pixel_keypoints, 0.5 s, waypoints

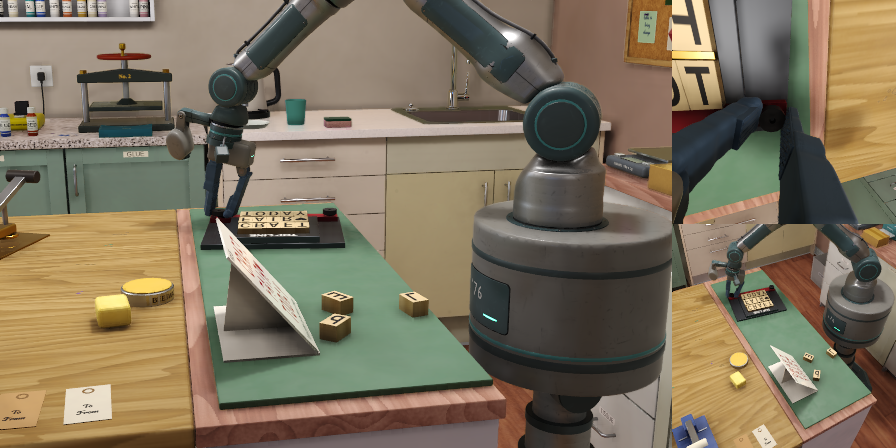R -244 -29 1689, -20 94 29, -96 -25 15, 25. Base. Camera 429, 0 -97 -24

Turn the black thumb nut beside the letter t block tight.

R383392495384482498380469513 B500500500
